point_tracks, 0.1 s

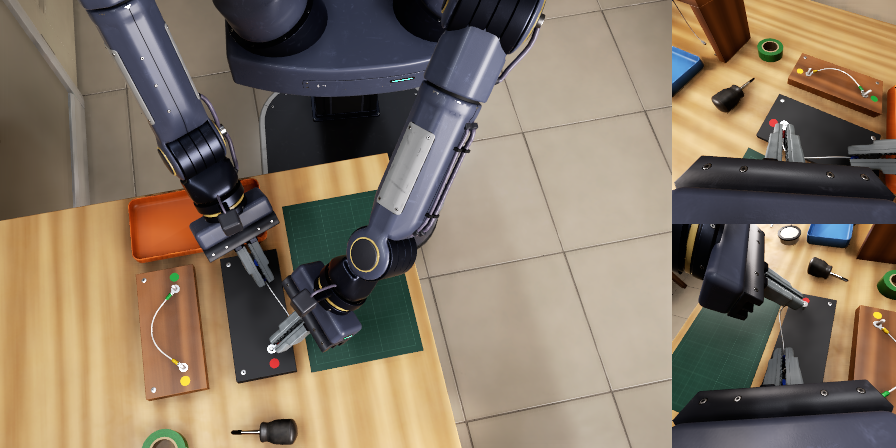R -109 75 935, 35 78 51, -85 50 -18, 4. L -77 166 905, -60 60 53, -52 -80 31, 4. Camera 950, 0 -36 -93
0: (225.8, 209.1, 0.874)
1: (268.4, 269.7, 0.938)
2: (254.2, 278.0, 0.933)
10: (331.2, 294.3, 0.841)
11: (276.9, 332.2, 0.908)
12: (285.2, 346.7, 0.901)

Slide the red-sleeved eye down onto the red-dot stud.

0: (225.7, 209.1, 0.874)
1: (267.3, 270.3, 0.937)
2: (255.3, 277.4, 0.934)
10: (331.2, 294.5, 0.843)
11: (277.8, 334.0, 0.910)
12: (284.8, 346.0, 0.903)
